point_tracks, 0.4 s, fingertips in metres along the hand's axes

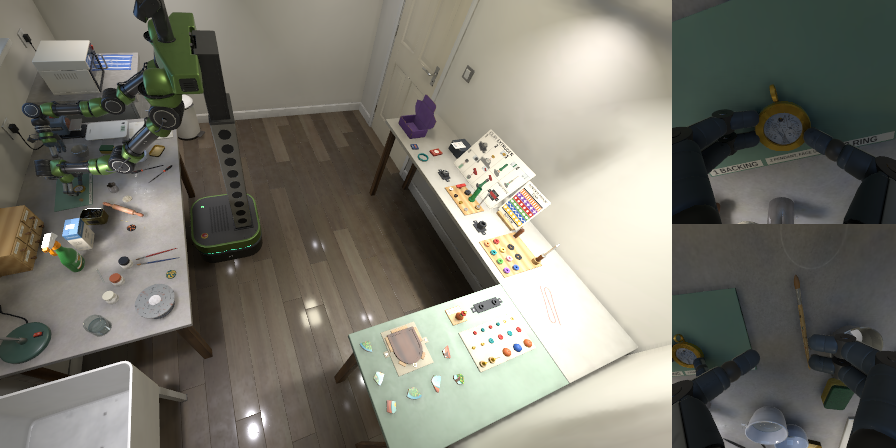R -1477 -368 1583, -13 59 80, -40 -77 50, 47, tips 0 -33 130, 12 32 131, -12 32 131. L -1372 -185 1570, -14 58 81, -7 -82 57, 42, tips 0 28 125, 12 -32 130, -12 -31 130. Base. Camera 1342, 14 -59 -80
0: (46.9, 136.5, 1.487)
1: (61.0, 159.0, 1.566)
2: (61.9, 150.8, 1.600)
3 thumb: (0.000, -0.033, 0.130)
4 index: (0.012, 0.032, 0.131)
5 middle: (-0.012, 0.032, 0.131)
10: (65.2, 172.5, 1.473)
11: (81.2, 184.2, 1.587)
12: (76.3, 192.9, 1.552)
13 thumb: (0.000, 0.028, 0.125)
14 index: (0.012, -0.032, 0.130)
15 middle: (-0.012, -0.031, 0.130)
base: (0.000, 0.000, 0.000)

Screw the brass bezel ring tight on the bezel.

0: (47.0, 136.4, 1.487)
1: (61.1, 158.8, 1.566)
2: (61.9, 150.7, 1.599)
4 index: (0.012, 0.033, 0.131)
10: (64.6, 169.8, 1.461)
11: (80.9, 181.7, 1.577)
12: (75.4, 191.0, 1.538)
13 thumb: (0.000, 0.029, 0.127)
14 index: (0.012, -0.035, 0.135)
15 middle: (-0.012, -0.035, 0.134)
